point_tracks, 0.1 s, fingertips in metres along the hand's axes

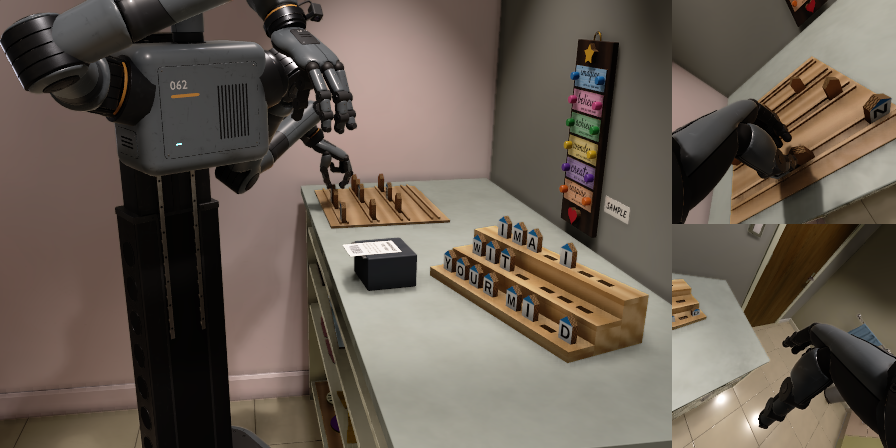R -24 -163 1035, 1 95 30, 63 23 -74, 96, tips 17 -13 122, 29 106 123, 6 107 125, -18 107 121. L -1 -120 2010, 1 95 30, -99 6 -16, 21, tips 17 -28 124, 25 -65 125, 6 -66 125, -13 -40 67. Base. Camera 1400, -1 -95 -30
0: (318.0, 34.7, 0.999)
1: (296.8, 112.0, 1.078)
2: (343.3, 120.9, 0.992)
3 thumb: (0.017, -0.013, 0.122)
4 index: (0.029, 0.106, 0.123)
5 middle: (0.006, 0.107, 0.125)
6 ring: (-0.018, 0.107, 0.121)
10: (334.3, 142.3, 1.974)
11: (327.9, 182.7, 2.007)
12: (341.6, 182.0, 2.014)
13 thumb: (0.017, -0.028, 0.124)
14 index: (0.025, -0.065, 0.125)
15 middle: (0.006, -0.066, 0.125)
16 ring: (-0.013, -0.040, 0.067)
base: (0.000, 0.000, 0.000)

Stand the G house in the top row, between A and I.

0: (318.3, 34.6, 0.999)
1: (297.1, 112.0, 1.078)
2: (343.6, 120.8, 0.992)
10: (335.3, 149.1, 1.974)
11: (330.1, 189.3, 2.008)
12: (341.2, 188.7, 2.013)
13 thumb: (0.017, -0.034, 0.124)
14 index: (0.025, -0.061, 0.125)
15 middle: (0.006, -0.061, 0.125)
16 ring: (-0.013, -0.041, 0.066)
